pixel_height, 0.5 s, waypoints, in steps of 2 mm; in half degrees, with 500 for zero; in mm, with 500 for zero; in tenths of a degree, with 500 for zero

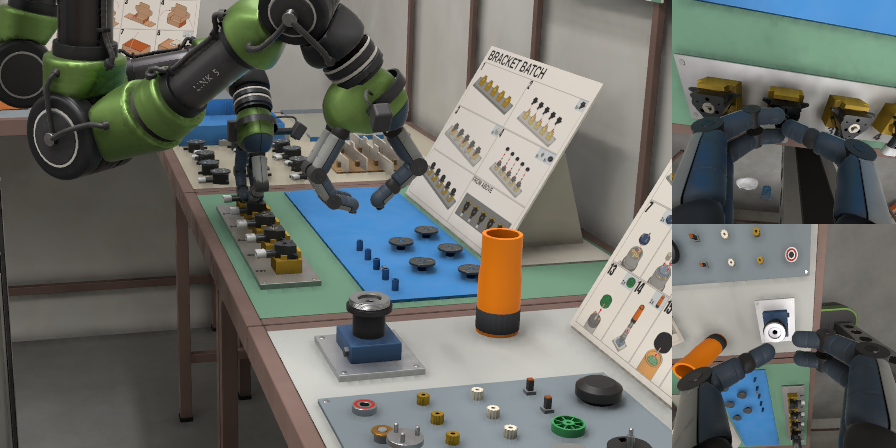R 34 321 1157, 0 100 0, -96 0 -27, 17, tips 0 -17 129, 12 16 130, -12 16 131. L -124 466 1708, -2 100 1, 29 1 -96, 0, tips 0 7 127, 12 -8 130, -12 -6 130. Base. Camera 1311, 0 28 96, 100 -2 0

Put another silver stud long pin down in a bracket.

R362208495500500500501t500500500i500499501m500500500 L252201423500500500520t500514503i500490500m500489501 B500500500
